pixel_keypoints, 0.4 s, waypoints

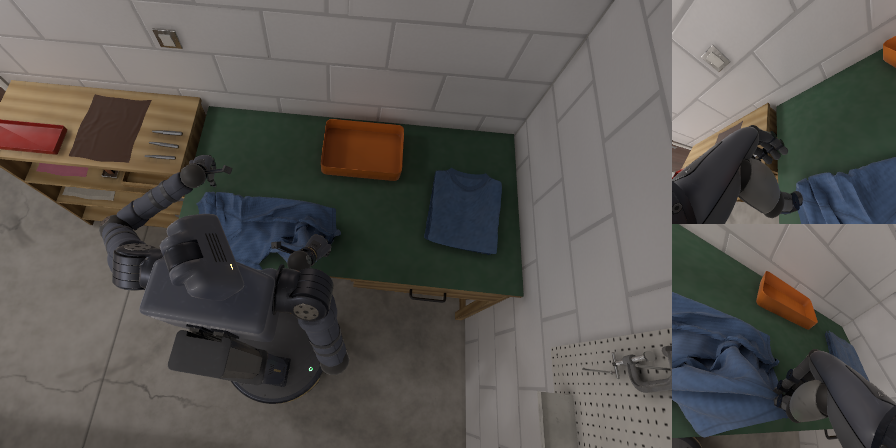R -75 98 1467, 0 37 93, 49 -81 32, 0, tips 14 40 124, 21 50 125, 3 48 126, -12 47 122, -27 49 110. L -443 -175 1470, 0 36 93, 18 92 -35, 56, tips 15 -12 125, 21 -82 126, 4 -82 125, -13 -82 122, -27 -84 109. Base. Camera 2361, 0 -36 -93

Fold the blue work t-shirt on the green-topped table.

R477523500t507543473i496473485m503487493r500500500l500501500 L368401500378438502377415499t500500500i500499500m500500501r500500500l500500500 B481502381
